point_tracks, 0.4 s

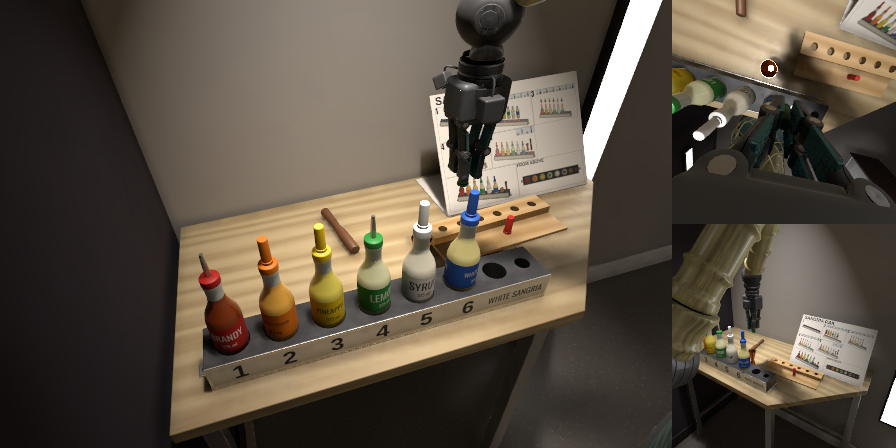R 220 -101 670, 6 79 62, 96 -22 18, 11. Camera 623, -6 -79 -61
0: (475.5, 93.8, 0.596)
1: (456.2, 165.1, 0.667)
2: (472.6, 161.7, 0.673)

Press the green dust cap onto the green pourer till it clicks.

0: (429.4, 86.2, 0.541)
1: (416.4, 164.4, 0.613)
2: (428.2, 162.1, 0.616)
